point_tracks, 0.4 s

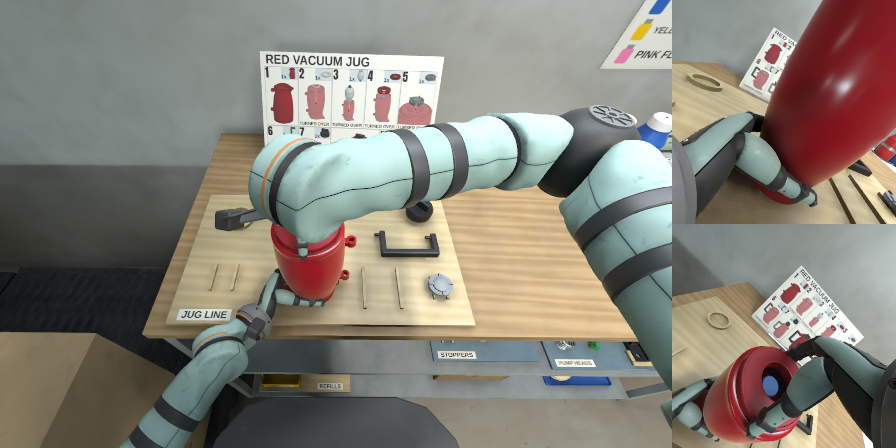R -42 -3 449, -5 60 80, 4 -80 60, 81, tips 14 -14 102, 17 91 103, 3 90 105. L -45 110 586, 93 -8 36, 30 76 -58, 81, tips 12 8 104, 18 -92 102, 4 -86 105. Base. Head 0 48. Camera 1420, 0 -61 -79
0: (303.8, 159.1, 0.353)
1: (303.0, 249.7, 0.419)
2: (309.6, 195.8, 0.479)
3: (0.014, -0.014, 0.102)
4: (0.017, 0.091, 0.103)
5: (0.003, 0.090, 0.105)
10: (248.0, 289.6, 0.542)
11: (318.7, 303.2, 0.556)
12: (305.7, 258.2, 0.615)
13: (0.012, 0.008, 0.104)
14: (0.018, -0.092, 0.102)
15: (0.004, -0.086, 0.105)
base: (0.000, 0.000, 0.000)
head: (0.001, 0.838)

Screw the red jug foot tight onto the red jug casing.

0: (303.9, 158.9, 0.353)
1: (300.3, 248.2, 0.420)
2: (312.4, 196.5, 0.478)
3: (0.012, 0.001, 0.105)
4: (0.017, 0.070, 0.108)
5: (0.004, 0.079, 0.106)
10: (247.8, 289.5, 0.541)
11: (317.7, 300.2, 0.560)
12: (306.1, 260.7, 0.611)
13: (0.014, -0.019, 0.107)
14: (0.018, -0.079, 0.105)
15: (0.003, -0.067, 0.104)
